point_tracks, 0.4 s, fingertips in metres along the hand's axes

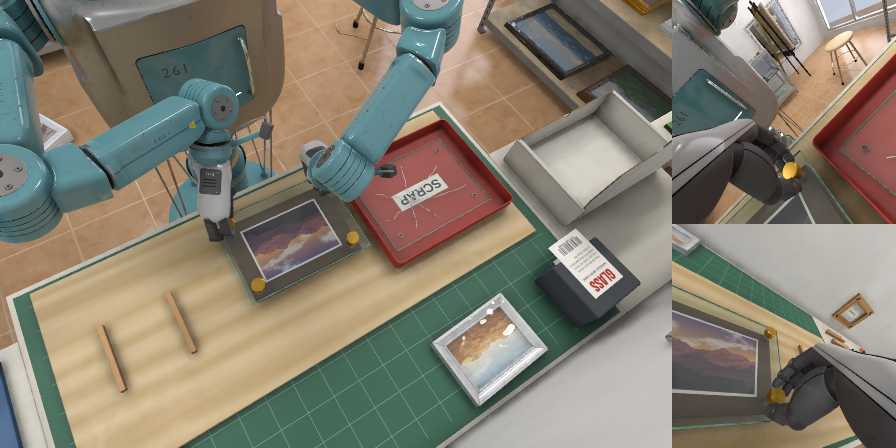R -198 -1 772, -6 44 89, -7 89 -45, 20, tips 15 27 124, 24 63 126, 6 61 126. L -34 -80 823, -6 44 89, 45 81 -37, 19, tips 15 -29 124, 23 -64 125, 7 -62 126. Base. Camera 768, 6 -45 -89
0: (213.2, 188.2, 0.665)
1: (228.1, 212.8, 0.781)
2: (224.0, 232.1, 0.763)
3 thumb: (0.015, 0.027, 0.124)
4 index: (0.024, 0.063, 0.126)
5 middle: (0.006, 0.061, 0.126)
10: (319.0, 144.1, 0.716)
11: (321.8, 189.7, 0.816)
12: (313.0, 174.0, 0.831)
13 thumb: (0.015, -0.029, 0.124)
14 index: (0.023, -0.064, 0.125)
15 middle: (0.007, -0.062, 0.126)
base: (0.000, 0.000, 0.000)

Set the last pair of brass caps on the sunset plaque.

0: (212.9, 188.0, 0.663)
1: (217.5, 211.1, 0.779)
2: (234.1, 233.9, 0.761)
3 thumb: (0.015, 0.019, 0.124)
4 index: (0.023, 0.072, 0.125)
5 middle: (0.006, 0.073, 0.125)
10: (319.2, 143.5, 0.715)
11: (330.9, 185.9, 0.819)
12: (304.5, 176.5, 0.825)
13 thumb: (0.015, -0.021, 0.124)
14 index: (0.023, -0.071, 0.125)
15 middle: (0.007, -0.072, 0.125)
